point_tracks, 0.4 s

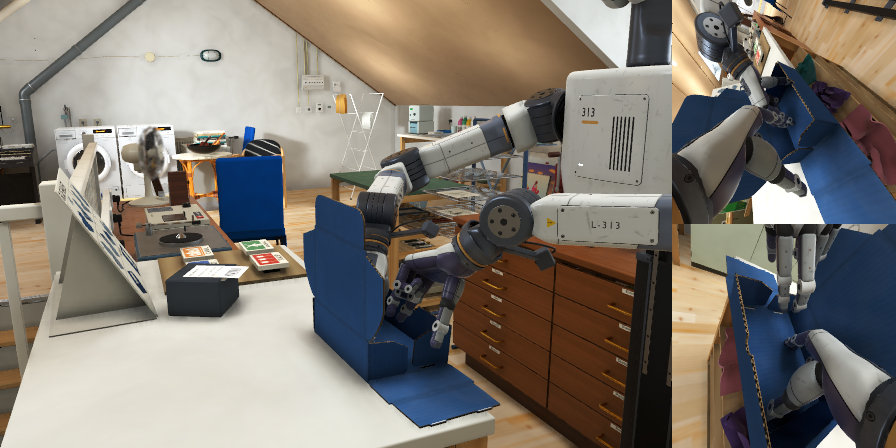R 62 187 995, 1 98 19, -28 19 -94, 96, tips 14 -12 123, 23 106 124, 6 106 124, -10 40 67, -21 39 59. L 118 150 856, -44 90 2, 39 21 -90, 96, tips 15 12 123, 25 -101 126, 7 -106 125, -10 -40 67, -21 -39 59. Base. Camera 1264, -3 -98 -22
0: (371.3, 264.1, 0.972)
1: (378.1, 319.7, 1.049)
2: (363.2, 344.1, 0.940)
3: (0.014, -0.012, 0.123)
4: (0.023, 0.106, 0.124)
5: (0.006, 0.106, 0.124)
6: (-0.010, 0.040, 0.067)
7: (-0.021, 0.039, 0.059)
10: (450.0, 251.0, 0.853)
11: (435.6, 338.6, 0.804)
12: (395.7, 309.8, 0.908)
13: (0.015, 0.012, 0.123)
14: (0.025, -0.101, 0.126)
15: (0.007, -0.106, 0.125)
16: (-0.010, -0.040, 0.067)
17: (-0.021, -0.039, 0.059)
base: (0.000, 0.000, 0.000)

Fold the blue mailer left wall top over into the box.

0: (370.3, 271.5, 0.974)
1: (377.9, 325.0, 1.054)
2: (363.2, 351.7, 0.945)
3: (0.015, -0.012, 0.124)
5: (0.007, 0.107, 0.125)
10: (464.2, 229.5, 0.842)
11: (472.9, 321.4, 0.807)
12: (408.1, 294.3, 0.885)
14: (0.024, -0.106, 0.124)
16: (-0.010, -0.040, 0.066)
17: (-0.021, -0.039, 0.060)
